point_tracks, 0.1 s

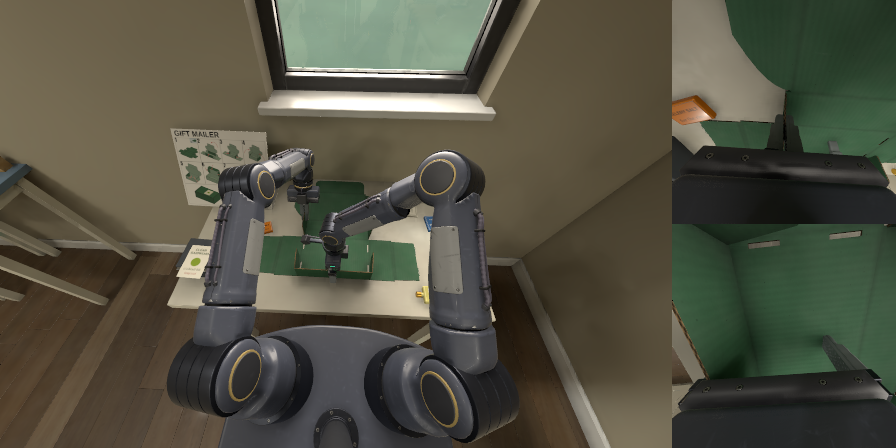R -6 140 808, 0 57 82, 7 -82 57, 110. L -118 -27 882, -2 84 54, 100 5 -4, 2. Base. Head 3 54. Camera 750, 0 -59 -81
0: (333.1, 246.3, 0.709)
1: (331.9, 280.7, 0.771)
2: (334.6, 246.6, 0.844)
10: (302.4, 186.9, 0.818)
11: (307.1, 216.0, 0.882)
12: (301.3, 215.8, 0.883)
base: (0.000, 0.000, 0.000)
head: (0.061, 0.943)

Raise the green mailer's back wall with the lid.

0: (333.2, 246.4, 0.714)
1: (332.0, 281.2, 0.773)
2: (334.7, 247.5, 0.849)
10: (301.2, 189.0, 0.797)
11: (306.3, 216.3, 0.873)
12: (301.0, 216.0, 0.874)
head: (0.060, 0.943)
